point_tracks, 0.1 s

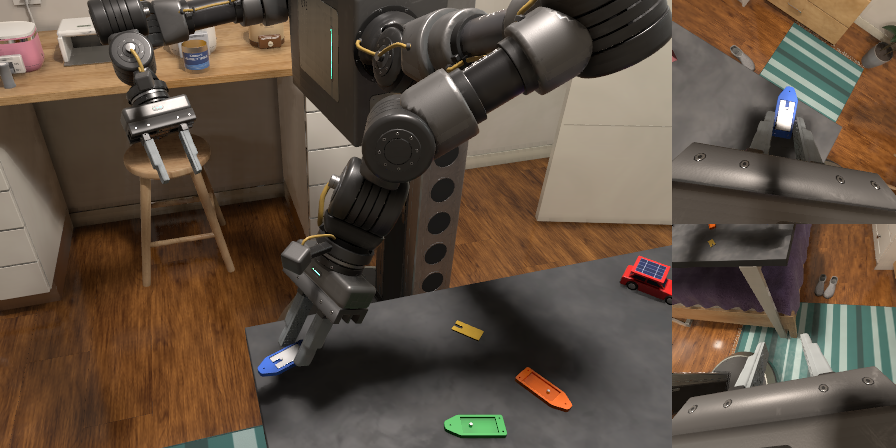R -262 -89 969, 40 92 -6, -83 33 -46, 46. L -48 150 709, -41 87 28, -57 -48 67, 27. Camera 596, 0 -81 -59
0: (152.1, 105.4, 0.976)
1: (197.5, 164.4, 0.985)
2: (160.1, 175.6, 0.954)
10: (335.5, 262.1, 0.675)
11: (285.9, 333.5, 0.725)
12: (305.9, 357.2, 0.693)

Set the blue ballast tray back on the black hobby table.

0: (151.9, 105.5, 0.976)
1: (197.4, 164.4, 0.985)
2: (160.0, 175.7, 0.954)
10: (345.8, 279.6, 0.663)
11: (300.5, 362.3, 0.697)
12: (326.1, 379.9, 0.676)
